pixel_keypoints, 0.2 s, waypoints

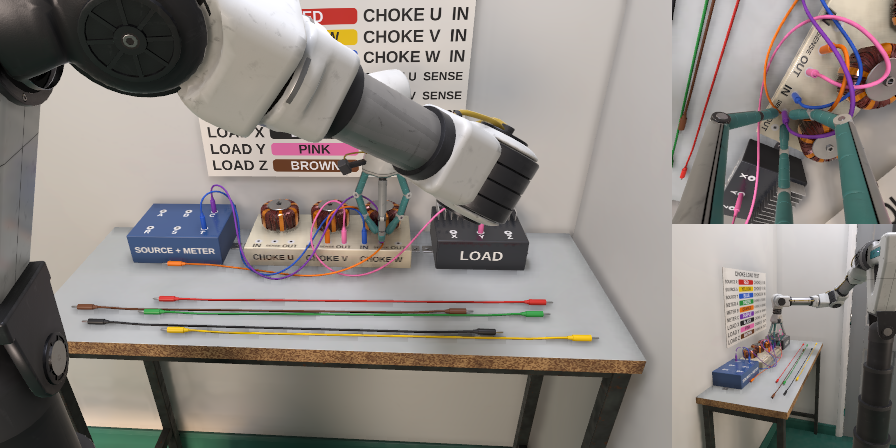R 94 16 1058, 4 83 55, 8 -55 83, 18, tips 0 -17 199, 12 9 198, -13 8 198. Base. Camera 616, -3 -87 -50

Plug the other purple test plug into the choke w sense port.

R545431499544517496544499501t500501500i502502500m499501500 B500500500
